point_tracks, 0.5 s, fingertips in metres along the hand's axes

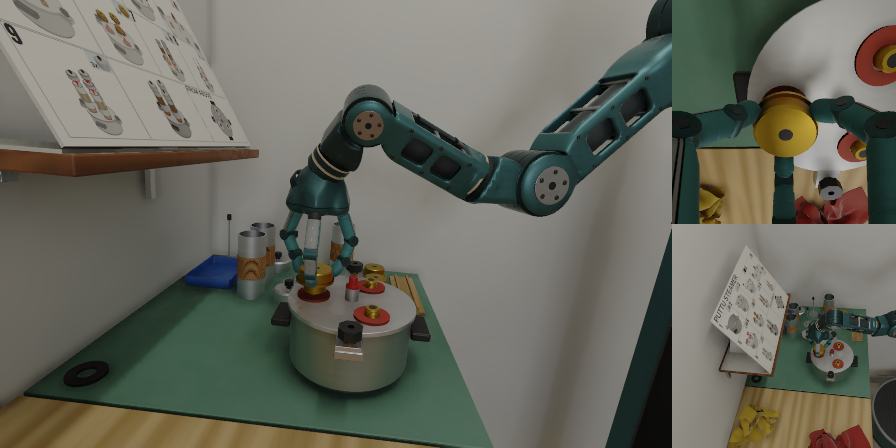R -33 71 536, -7 97 22, 82 18 -54, 48, tips 0 -31 151, 29 16 152, -29 17 152. Base. Camera 341, 7 -97 -22
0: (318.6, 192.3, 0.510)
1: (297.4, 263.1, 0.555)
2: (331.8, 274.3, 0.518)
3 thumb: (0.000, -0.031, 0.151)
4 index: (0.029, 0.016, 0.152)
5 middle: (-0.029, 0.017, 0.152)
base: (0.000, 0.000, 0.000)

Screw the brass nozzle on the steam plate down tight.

0: (318.6, 191.8, 0.508)
1: (316.0, 262.4, 0.562)
2: (311.1, 274.4, 0.509)
3 thumb: (0.000, -0.023, 0.149)
4 index: (0.017, 0.010, 0.148)
5 middle: (-0.017, 0.009, 0.147)
